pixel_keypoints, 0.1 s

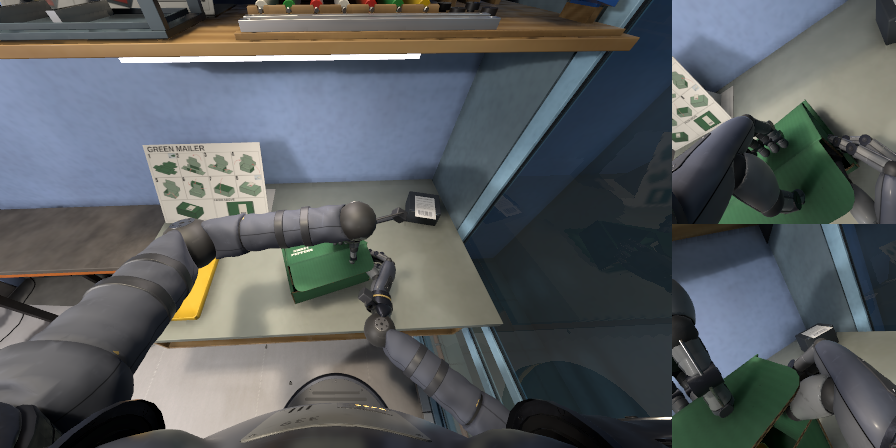R 94 93 682, -44 -43 79, 80 -59 12, 0, tips 20 40 124, 21 53 126, 3 48 123, -12 46 120, -27 48 108. L 34 72 625, 4 75 66, 27 63 -73, 58, tips 15 -11 124, 21 -83 125, 4 -85 125, -12 -86 121, -27 -87 109. Base. Head 0 50. Camera 704, 0 -64 -77

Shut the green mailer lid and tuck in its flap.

R553582497527547501532541500t495523490i498482492m501497498 L511485506515552499507519510t500502500i500498500m500501500r500500500l500500500 B500500500
